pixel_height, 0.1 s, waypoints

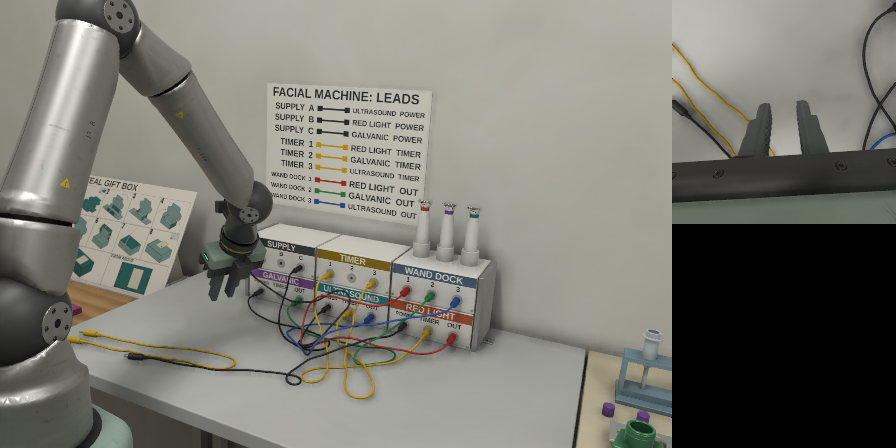R -204 403 1016, -30 88 37, 77 0 63, 23. Base. Camera 509, 1 25 97, 100 -4 0

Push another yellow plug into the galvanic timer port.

R193292102501485502500 B500500500
